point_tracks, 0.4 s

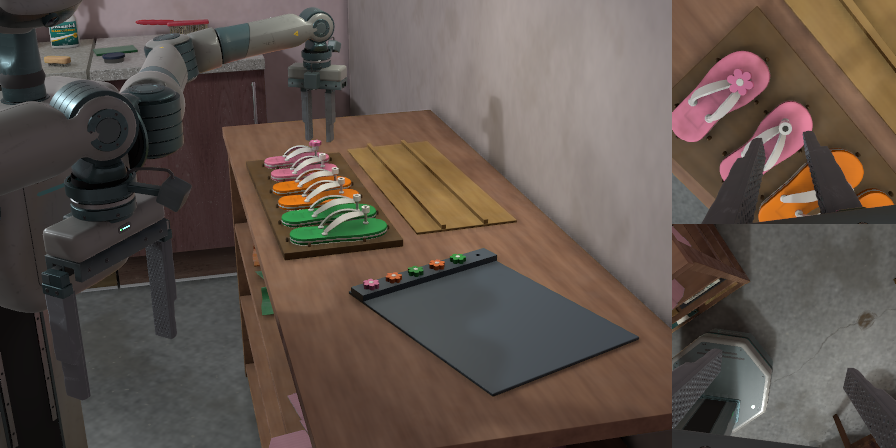R -227 140 995, 3 92 38, -49 35 -80, 128. L -39 -209 2186, 3 92 39, 94 11 -33, 41. Base. Camera 753, -3 -92 -38
0: (109.3, 251.2, 0.949)
1: (166.9, 323.5, 1.054)
2: (73.1, 387.0, 0.936)
10: (316.8, 84.4, 2.139)
11: (330.7, 135.4, 2.176)
12: (306.6, 133.3, 2.196)
base: (0.000, 0.000, 0.000)

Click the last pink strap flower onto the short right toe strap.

0: (109.8, 251.0, 0.949)
1: (167.4, 323.3, 1.054)
2: (73.8, 386.8, 0.936)
10: (324.3, 97.6, 2.029)
11: (338.3, 151.6, 2.062)
12: (314.1, 148.4, 2.088)
